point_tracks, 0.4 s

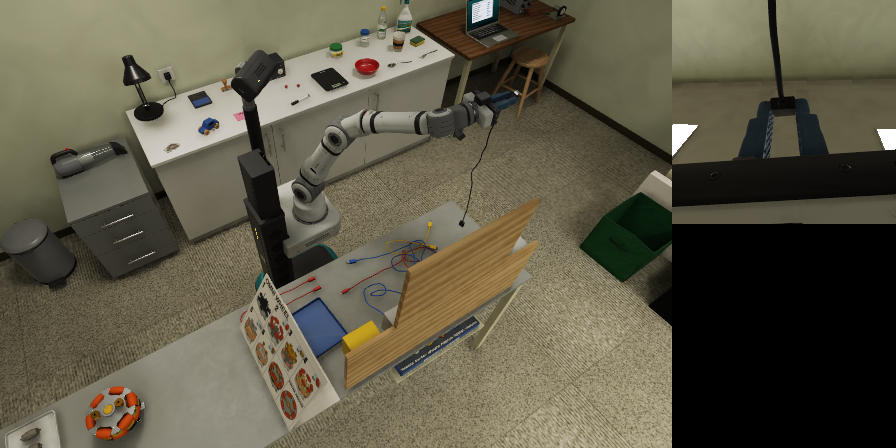R 501 -364 1191, 92 -36 15, -38 -73 57, 20. Base. Camera 1481, -1 -62 -78
0: (471.9, 110.5, 1.173)
1: (512.2, 101.1, 1.180)
2: (503.6, 93.5, 1.203)
base: (0.000, 0.000, 0.000)

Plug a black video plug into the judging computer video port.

0: (471.9, 110.4, 1.173)
1: (510.0, 99.2, 1.186)
2: (505.7, 95.4, 1.197)
base: (0.000, 0.000, -0.001)
